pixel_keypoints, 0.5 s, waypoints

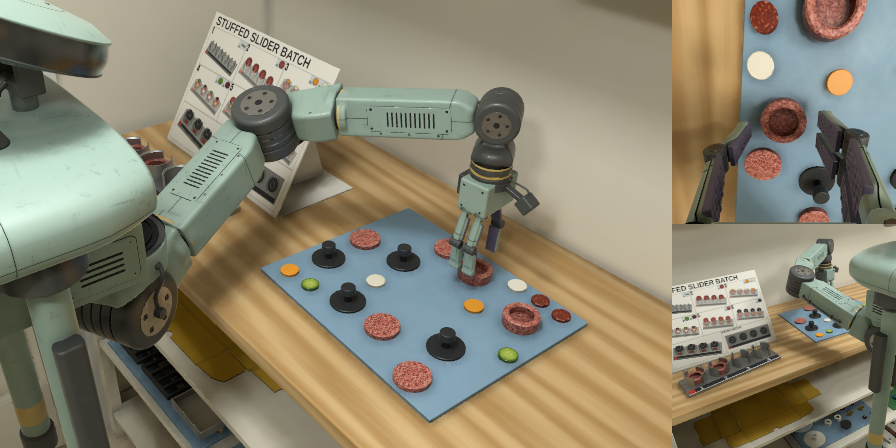R 234 47 1224, -2 84 54, -70 37 -61, 72. Base. Camera 757, 2 -84 -54

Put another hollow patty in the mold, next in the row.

R647463509654539509622573509
